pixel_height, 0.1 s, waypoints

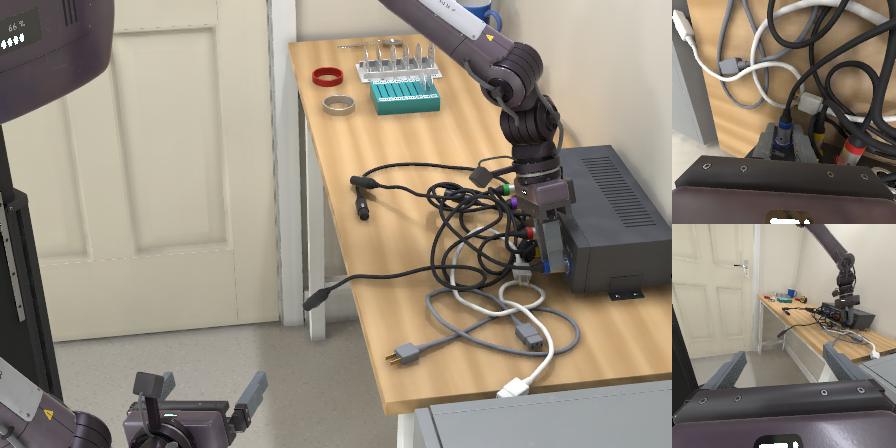R -149 881 998, 28 15 95, 94 -22 -25, 110. L 312 945 1340, 19 91 -36, -14 39 91, 25. Camera 992, 0 55 84, 100 0 0

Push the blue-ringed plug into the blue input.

R212382110500500500500 L541220107500500501500
